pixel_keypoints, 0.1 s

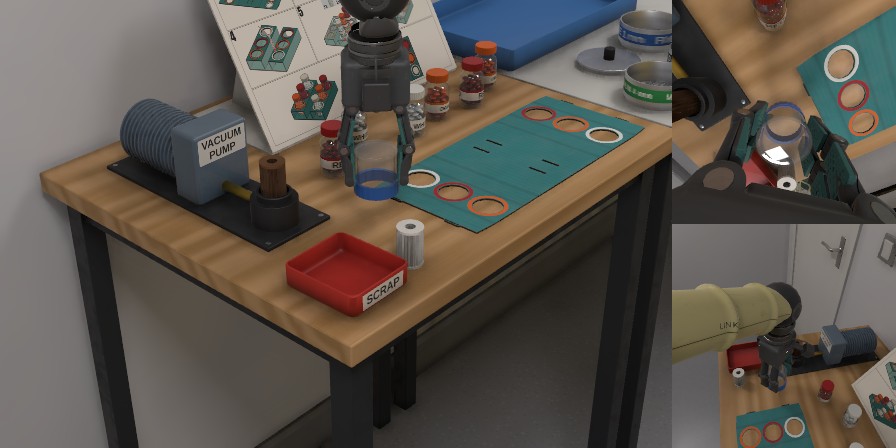R 50 -74 1346, 3 86 50, 100 -2 -2, 52. Camera 697, -3 -86 -51

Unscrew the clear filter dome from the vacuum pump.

R538297507514429507564428507
